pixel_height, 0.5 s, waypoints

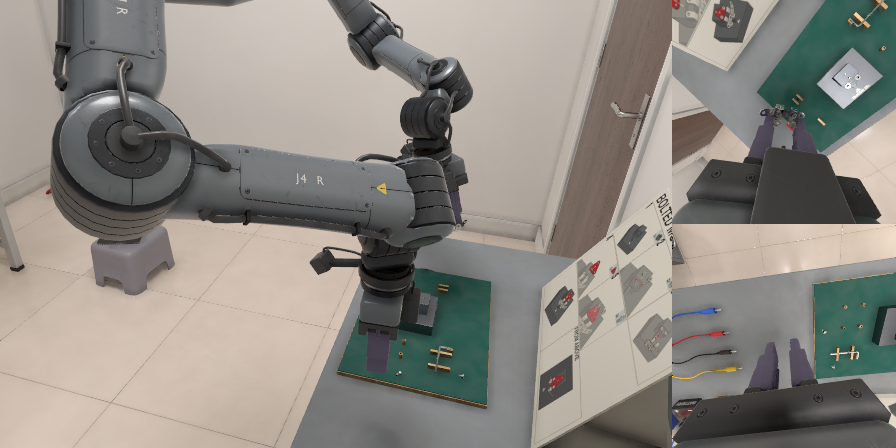R 75 507 533, 0 100 -1, 22 0 98, 20. L 225 471 858, 29 95 -8, -93 27 -24, 30. Base. Camera 629, 2 49 87, 100 -3 0

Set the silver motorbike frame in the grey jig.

R385322144487480471536 L446214191494574492471
